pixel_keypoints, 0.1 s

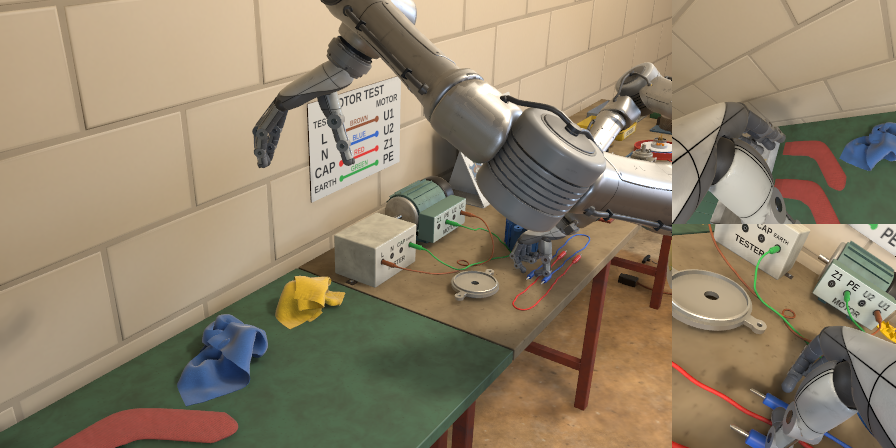R 489 124 1715, -5 95 32, -78 -23 58, 9, tips 17 33 122, 18 69 123, 7 47 80, -11 44 71. L -42 -102 1013, 2 91 41, 100 1 -7, 104, tips 9 10 133, 25 -112 135, 6 -113 135, -11 -113 131. Camera 833, -2 -91 -41

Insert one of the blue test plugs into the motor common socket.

R695506504695575502681570505t500500500i500499500m500501500r500500500 L468276500
